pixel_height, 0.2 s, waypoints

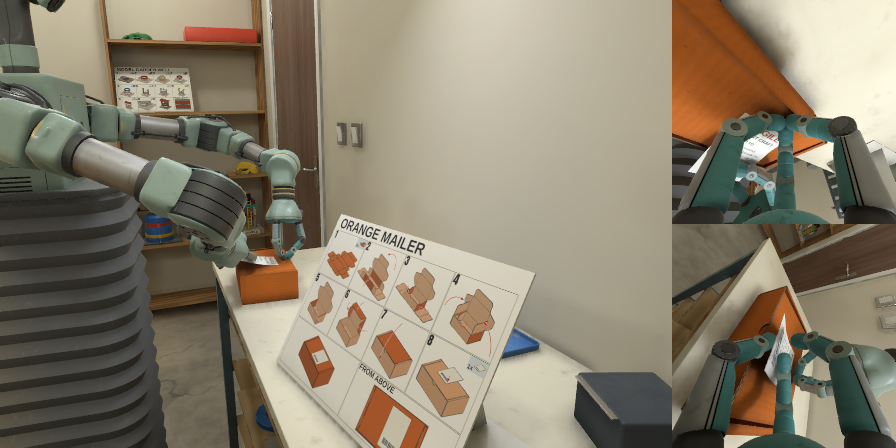R -254 342 1164, 4 40 92, 76 -61 24, 19, tips 0 -18 147, 15 9 146, -15 9 146. L -146 365 1205, -1 97 -26, 99 4 11, 1, tips 0 11 141, 6 -3 141, -7 -2 144. Base. Camera 451, 0 23 97, 100 2 0

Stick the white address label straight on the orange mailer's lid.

R245254109484509507501t500500500i500500500m500501500 L283256082500500500516t500481489i475515478m529515474 B501500500
